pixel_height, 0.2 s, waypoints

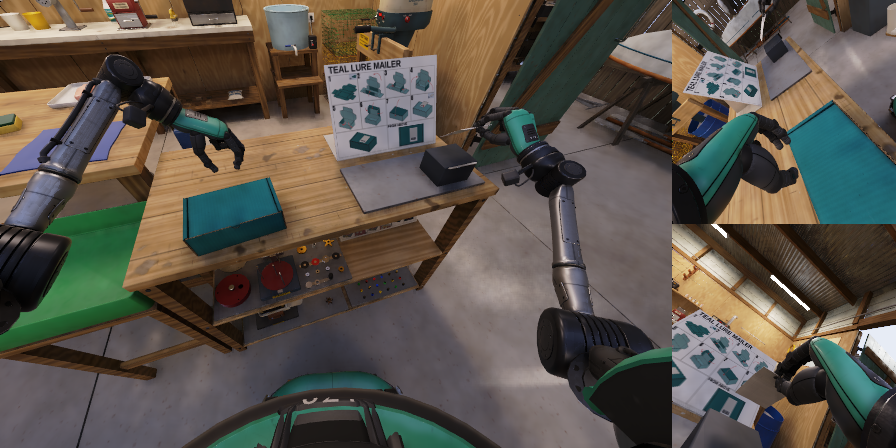R 384 292 575, -28 44 86, -14 -90 41, 0, tips 15 42 123, 23 52 125, 6 53 124, -10 42 56, -22 41 51. L -274 337 468, 0 100 -1, -92 0 -39, 36, tips 15 -21 124, 24 -72 125, 6 -72 126, -10 -40 66, -22 -39 59. Base. Head -3 46. Camera 496, 0 77 64, 100 0 0

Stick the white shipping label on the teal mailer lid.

R480125206500500500500t502515493i498490496m499492496r500499501l501500500 L224164158500500500499t500500500i500500500m500500500r500500500l500500500 B500500500
